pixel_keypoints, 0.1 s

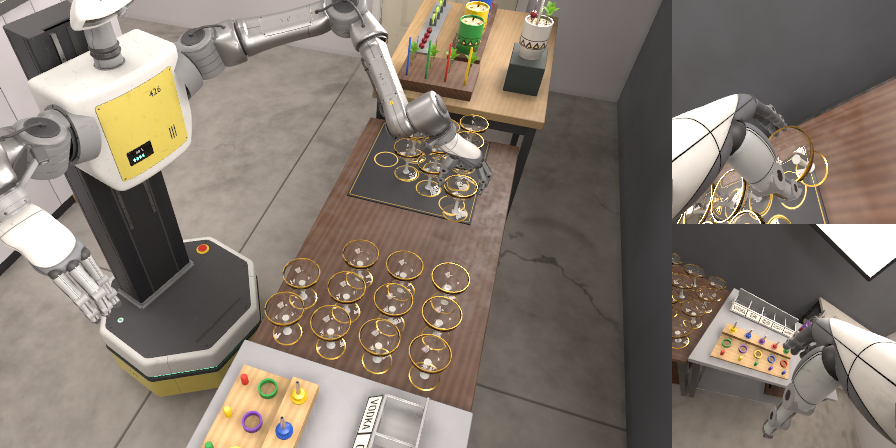R -386 93 802, 0 69 72, 82 41 -40, 104, tips 9 -10 133, 25 112 135, 7 113 135, -11 113 131. L 320 -98 1350, 1 70 72, -99 -11 12, 79, tips 11 -4 134, 26 -98 135, 7 -99 135, -11 -46 61. Base. Camera 1043, 0 -69 -72

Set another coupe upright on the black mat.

R218509500224563500274618500 L630371530606425526638427532t499487500i499506500m500507500r500500500
